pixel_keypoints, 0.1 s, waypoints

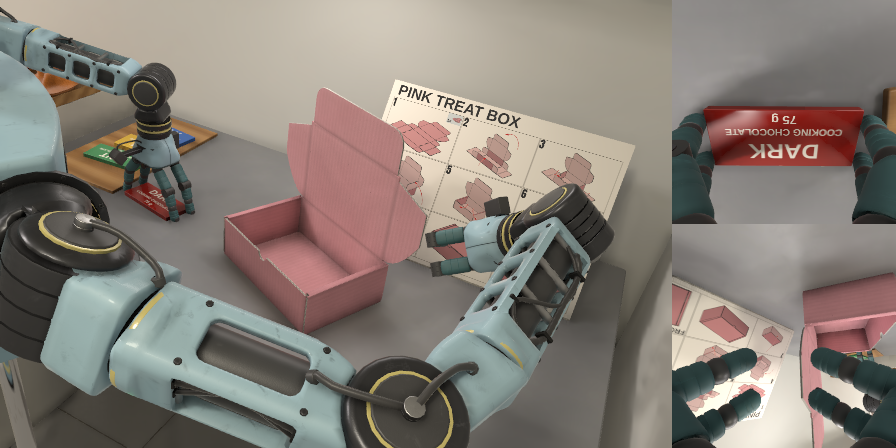R 165 41 832, -33 17 93, -93 10 -35, 37, tips 19 -26 111, 19 26 111, -19 27 111, -19 -26 110. L -338 -50 1161, -11 83 54, -78 -41 48, 112, tips 18 70 129, 19 -71 129, -19 -70 129, -19 71 129. Base. Camera 633, 11 -83 -54

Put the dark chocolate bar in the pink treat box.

R672524500636540499603546501t500501499i500500500m500500500r500499500 L320374500302440499344479502t501482505i500531507m500528507r500470508 B500500500
